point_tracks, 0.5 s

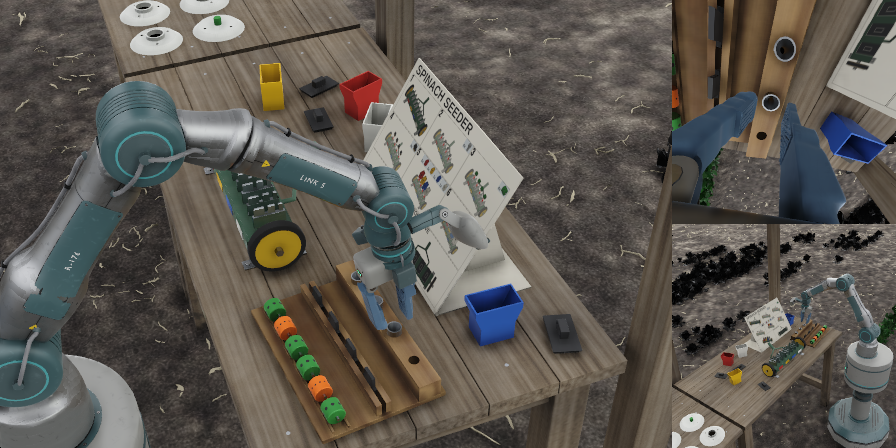R 110 142 1536, 16 72 68, 90 -39 20, 34. Base. Camera 1196, -5 -76 -64
0: (392.9, 258.6, 1.455)
1: (386.9, 315.5, 1.530)
2: (415.9, 302.0, 1.541)
base: (0.000, 0.000, 0.000)

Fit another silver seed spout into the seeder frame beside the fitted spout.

0: (391.7, 273.4, 1.475)
1: (385.7, 328.9, 1.551)
2: (414.4, 315.5, 1.562)
